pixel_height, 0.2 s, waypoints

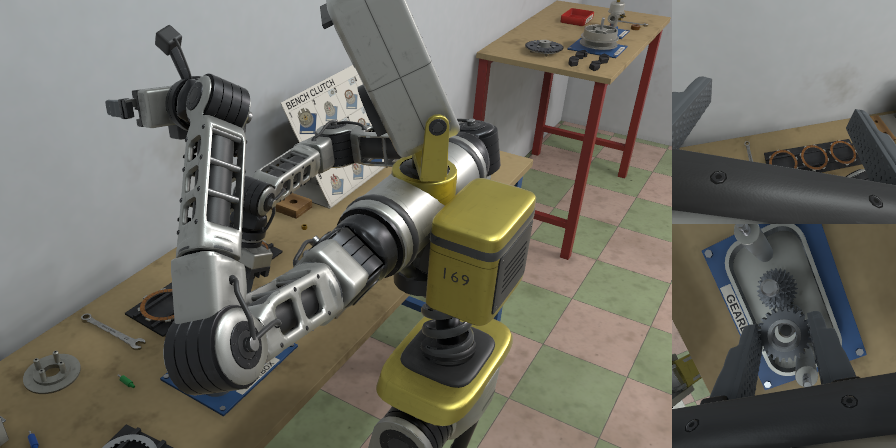R -199 816 1016, -24 94 -24, -71 0 70, 38. L -261 386 931, -58 29 76, 81 11 57, 110. Base. Camera 956, 0 54 84, 100 1 0

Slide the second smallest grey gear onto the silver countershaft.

R231307124500500500462 L153101570 B500500500
